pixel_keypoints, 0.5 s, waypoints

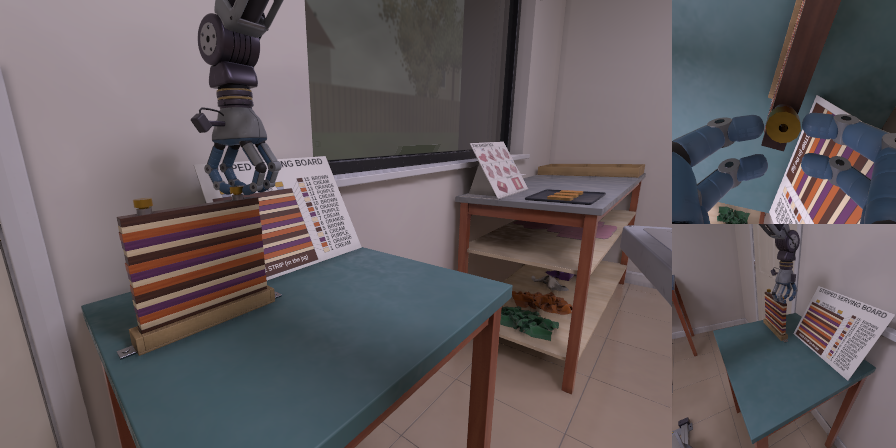R -167 -55 604, 4 97 22, -89 -6 46, 28, tips 18 -22 130, 18 22 130, -18 22 130, -18 -22 131. Base. Camera 1132, -4 -97 -23

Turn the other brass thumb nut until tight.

R390354499411452542383457453t500500500i500500500m500500500r500500500 B500500500
